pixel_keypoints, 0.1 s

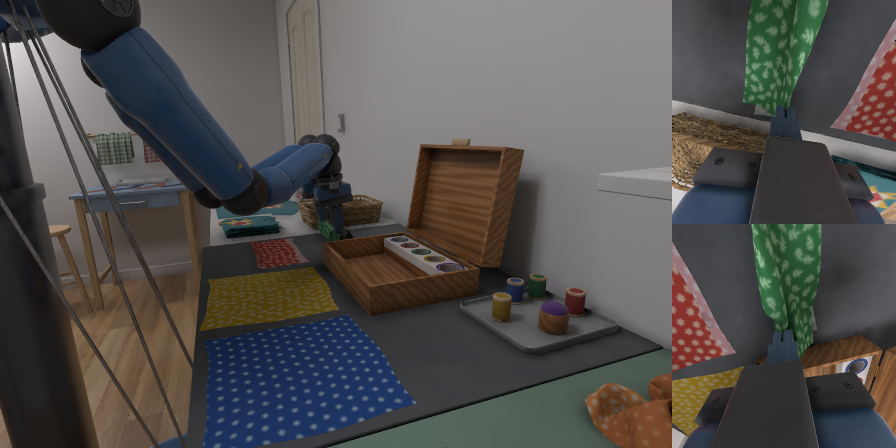R 8 13 1050, 17 95 27, 94 -24 25, 2. L -43 -23 1208, 16 95 28, -94 23 -25, 2. Base. Camera 332, -4 -97 -24

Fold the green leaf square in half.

R492451502495514501500512499 L476440501480496501484495499 B500500500
